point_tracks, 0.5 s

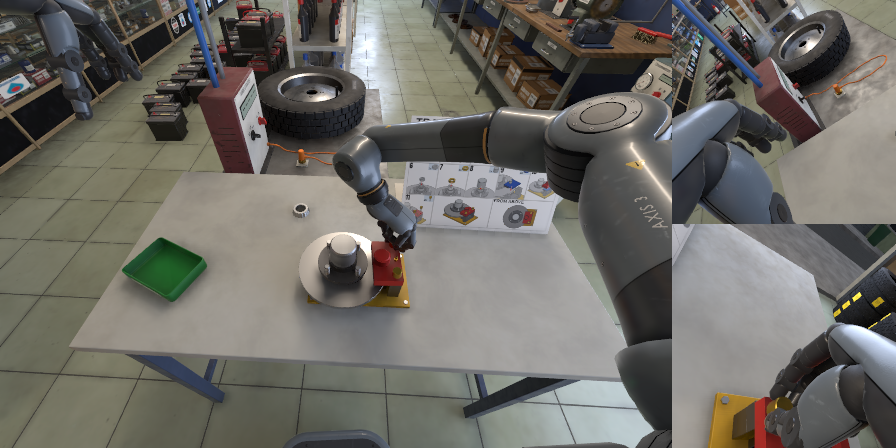R 134 38 653, -1 67 74, 87 37 -32, 9, tips 18 36 123, 25 61 124, 6 61 124, -14 42 56. L -313 -185 380, 0 66 75, 4 75 -66, 96, tips 17 13 122, 29 -106 123, 6 -107 125, -18 -107 121. Head -2 49. Camera 1480, 0 -66 -75
0: (402.0, 202.1, 0.563)
1: (386.5, 236.8, 0.657)
2: (398.1, 241.6, 0.648)
3: (0.018, 0.036, 0.123)
4: (0.025, 0.061, 0.124)
5: (0.006, 0.061, 0.124)
6: (-0.014, 0.042, 0.056)
10: (34.1, -31.0, 0.290)
11: (81.5, 107.5, 0.342)
12: (125.0, 70.7, 0.418)
13: (0.017, 0.013, 0.122)
14: (0.029, -0.106, 0.123)
15: (0.006, -0.107, 0.125)
16: (-0.018, -0.107, 0.121)
head: (-0.037, 0.851)

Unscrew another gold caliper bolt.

0: (402.4, 203.2, 0.563)
1: (388.5, 241.0, 0.650)
2: (396.3, 239.1, 0.654)
3: (0.021, 0.064, 0.110)
4: (0.024, 0.045, 0.118)
5: (0.006, 0.046, 0.116)
6: (-0.014, 0.043, 0.056)
10: (35.0, -30.4, 0.290)
11: (82.2, 108.0, 0.342)
12: (125.5, 71.1, 0.418)
